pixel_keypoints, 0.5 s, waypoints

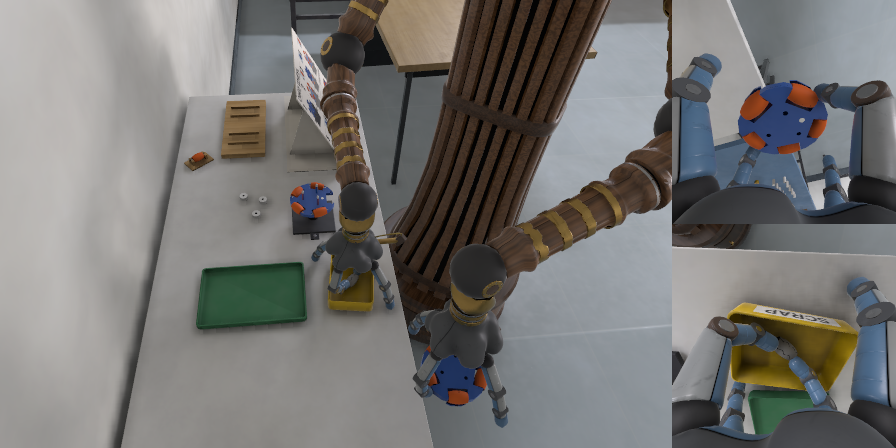R 39 140 1177, -2 66 75, -61 59 -53, 29, tips 0 -24 162, 116 0 177, 0 25 162, -116 0 177. L 225 278 888, 5 74 68, 83 -40 38, 115, tips 0 68 179, 115 0 177, -1 -67 178, -116 0 177. Base. Camera 991, 2 -66 -75

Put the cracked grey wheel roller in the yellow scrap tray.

R517537500521570502508592498t500498500i500500500m500501500r500500500 L625660499638690496592740502t500462489i500500500m501554480r500500499 B500500500
